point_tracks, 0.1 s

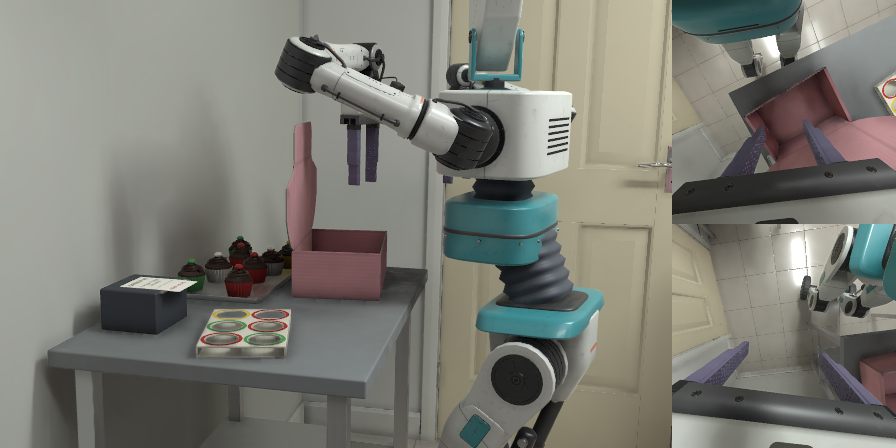R 317 -124 2020, -1 99 17, -49 14 -86, 128. L 59 -101 1695, -1 99 17, -49 14 -86, 69. Base. Camera 418, 1 -99 -17
0: (458.2, 129.0, 2.000)
1: (466.3, 172.8, 2.084)
2: (446.2, 177.9, 1.957)
10: (362.7, 121.8, 1.675)
11: (352.2, 178.9, 1.657)
12: (370.8, 175.3, 1.733)
base: (0.000, 0.000, 0.000)

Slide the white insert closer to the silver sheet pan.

0: (458.2, 129.0, 2.000)
1: (466.3, 172.8, 2.084)
2: (446.1, 177.9, 1.957)
10: (362.6, 121.8, 1.675)
11: (352.2, 178.9, 1.657)
12: (370.8, 175.3, 1.733)
base: (0.002, 0.000, 0.013)
